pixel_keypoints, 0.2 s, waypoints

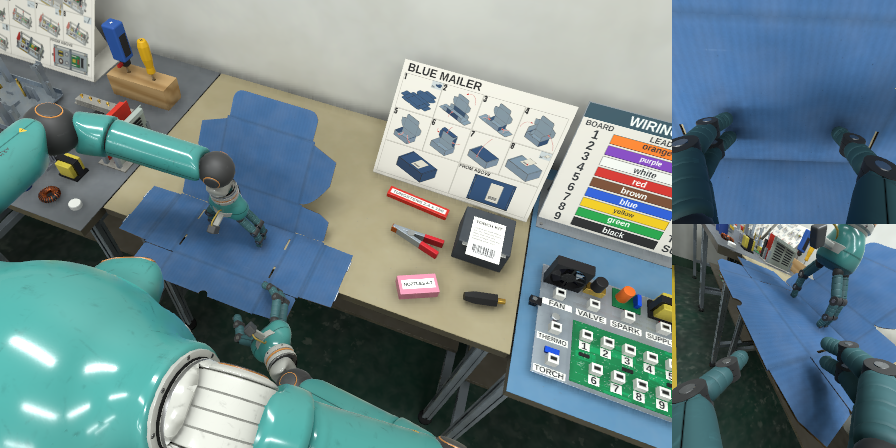R -178 176 1006, -44 -52 73, 72 -69 -6, 80, tips 0 -49 145, 12 48 147, -12 48 147. L -237 14 1112, -1 52 86, -93 -32 19, 108, tips 0 62 146, 12 -63 146, -12 -62 147. Base. Camera 1734, 5 -59 -80

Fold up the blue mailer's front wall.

R442664514406632513439583513t500500500i500500500m500500500 L392471508376497506426524509t500500500i500502500m500500500 B500500500
